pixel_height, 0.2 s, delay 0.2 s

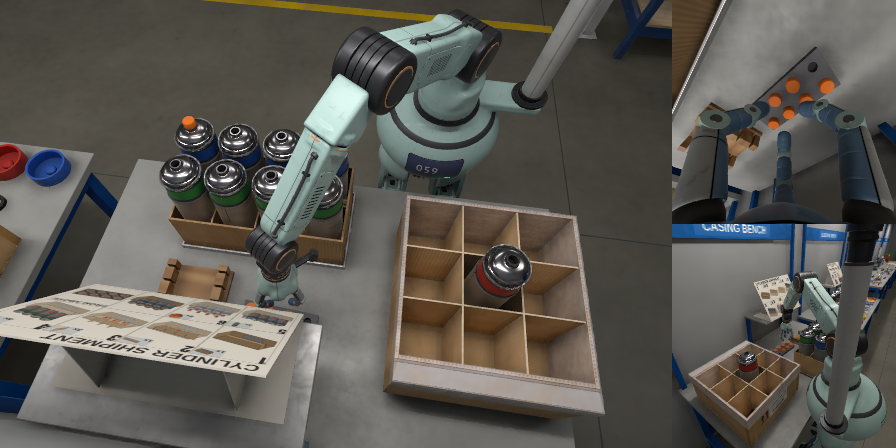R -129 936 310, -5 100 -4, 9 -3 -100, 39, tips 0 -28 147, 24 14 147, -24 14 147. Base. Camera 1083, 0 88 47, 100 0 0

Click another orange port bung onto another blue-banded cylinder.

R286309085499500500501t500500499i499500499m500500499 B500500500
